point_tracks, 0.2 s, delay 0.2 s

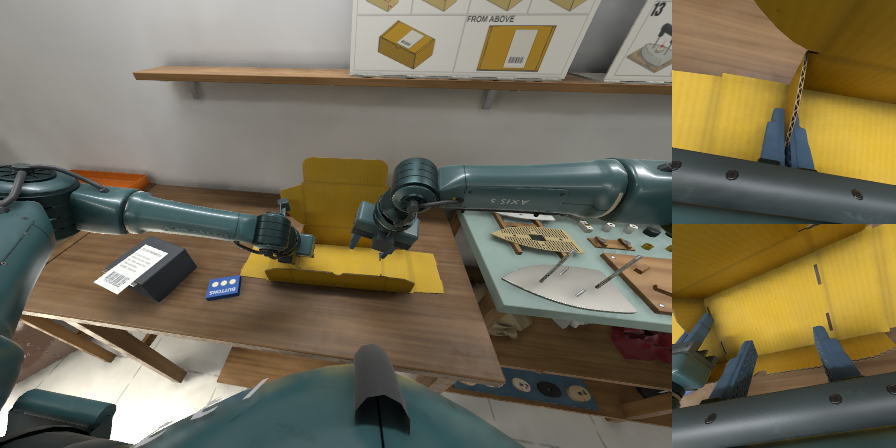R 72 52 492, -19 51 84, 95 30 3, 60. L -96 72 607, 10 27 96, 99 10 -13, 2. Base. Head 8 42. Camera 477, 0 -74 -67
0: (389.0, 218.0, 0.391)
1: (350.4, 241.5, 0.491)
2: (385.1, 252.3, 0.493)
10: (286.0, 241.0, 0.492)
11: (303.7, 249.9, 0.605)
12: (295.7, 248.9, 0.608)
base: (0.000, 0.000, 0.000)
head: (0.138, 0.734)

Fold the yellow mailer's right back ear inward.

0: (388.5, 217.8, 0.393)
1: (350.2, 241.3, 0.492)
2: (384.8, 252.1, 0.495)
10: (285.1, 250.8, 0.499)
11: (302.3, 255.5, 0.614)
12: (295.2, 254.6, 0.617)
